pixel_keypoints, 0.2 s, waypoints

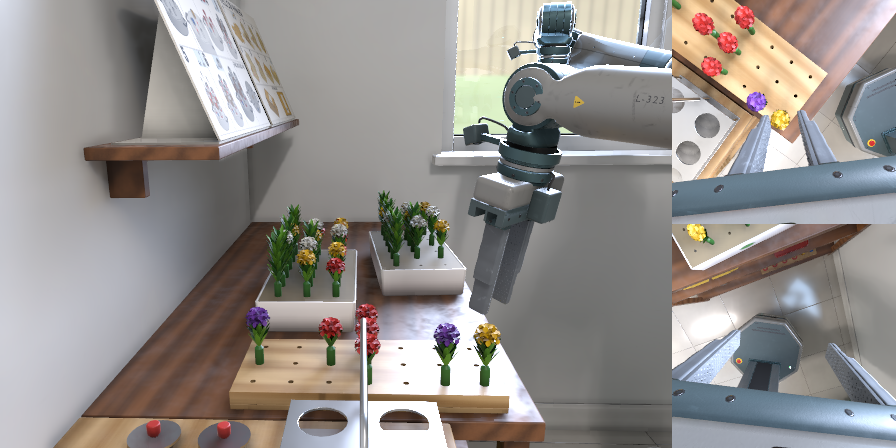R 478 -190 1225, 1 97 23, 50 -20 84, 128. L 201 95 699, -12 92 37, 74 -17 66, 41. Base. Camera 401, -1 -97 -23

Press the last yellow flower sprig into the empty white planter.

R711293501702378501713371501 L677496492666614492641632492 B500500500
